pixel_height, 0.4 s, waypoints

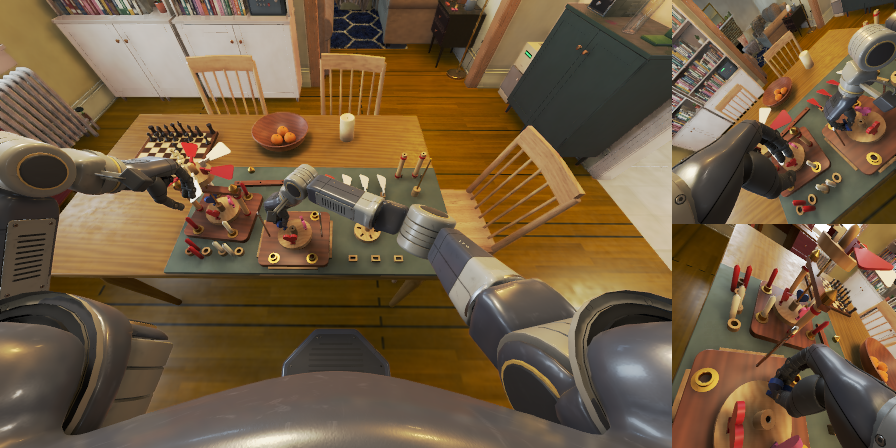R -177 623 397, 5 99 -9, -87 9 48, 2, tips 16 37 124, 26 54 125, 9 54 125, -10 43 56, -22 42 51. L -340 395 311, 0 100 0, -17 0 -98, 18, tips 15 -30 124, 24 -63 125, 7 -63 126, -10 -40 66, -21 -39 59. Base. Head 0 58. Camera 712, 0 85 53, 100 0 0

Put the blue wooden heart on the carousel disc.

R282221093504500509498t503533484i495486493m496486493r500499500l500500500 L182198317t500500500i500500500m500500500r500500500l499500500 B500500500
